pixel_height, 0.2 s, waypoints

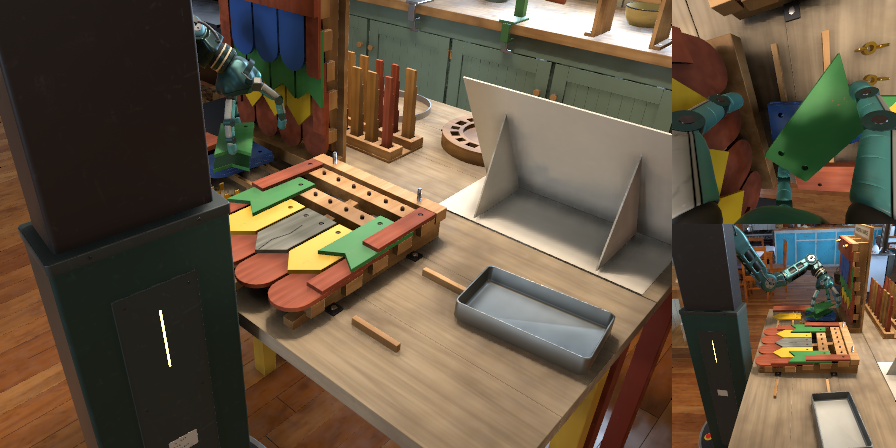R -174 534 1250, 24 97 0, -97 23 -9, 138, tips 0 -61 152, 76 44 151, -73 42 151. Base. Camera 633, 1 53 85, 100 -1 0

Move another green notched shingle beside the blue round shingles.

R250134079501493501485t500501500i491495503m507496503 B500500500
